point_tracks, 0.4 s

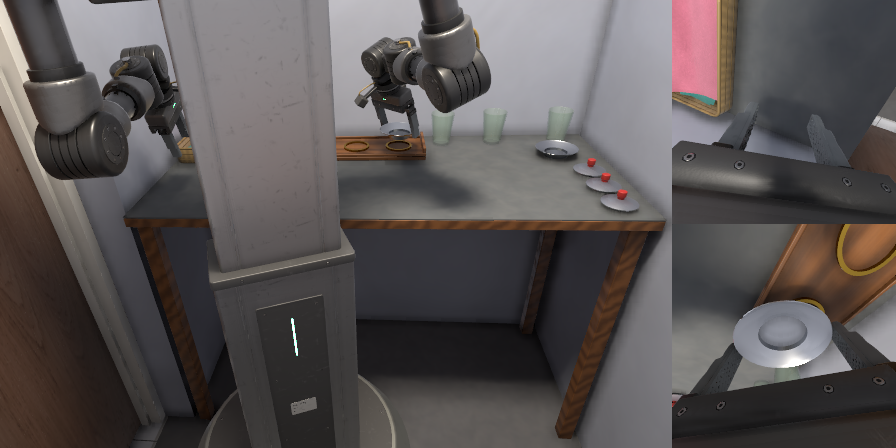R 174 -264 1232, 31 68 67, -63 -38 68, 107. L -375 -197 1082, 8 62 78, -7 78 -62, 61. Base. Camera 511, -5 -85 -52
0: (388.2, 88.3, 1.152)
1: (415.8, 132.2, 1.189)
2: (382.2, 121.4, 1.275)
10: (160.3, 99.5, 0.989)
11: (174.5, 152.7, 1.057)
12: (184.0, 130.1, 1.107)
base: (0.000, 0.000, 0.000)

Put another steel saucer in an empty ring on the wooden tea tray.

0: (356.6, 86.3, 1.183)
1: (383.1, 128.8, 1.224)
2: (354.7, 119.2, 1.303)
10: (160.2, 99.5, 0.989)
11: (174.4, 152.7, 1.057)
12: (183.9, 130.1, 1.107)
